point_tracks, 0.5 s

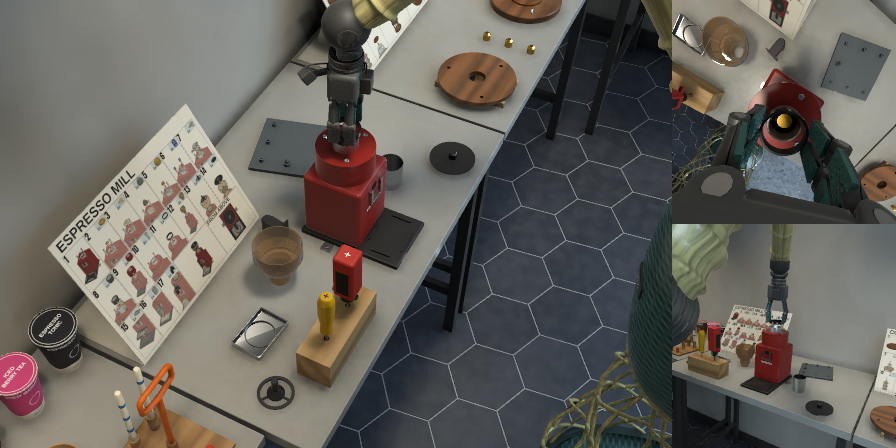R 18 -190 1717, 0 65 76, 20 -74 64, 57. Base. Camera 1452, 0 -66 -75
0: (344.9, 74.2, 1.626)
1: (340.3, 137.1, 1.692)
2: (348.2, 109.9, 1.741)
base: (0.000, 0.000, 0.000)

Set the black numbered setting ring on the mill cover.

0: (345.5, 76.2, 1.630)
1: (341.4, 137.7, 1.699)
2: (348.6, 112.6, 1.744)
base: (0.000, 0.000, -0.001)
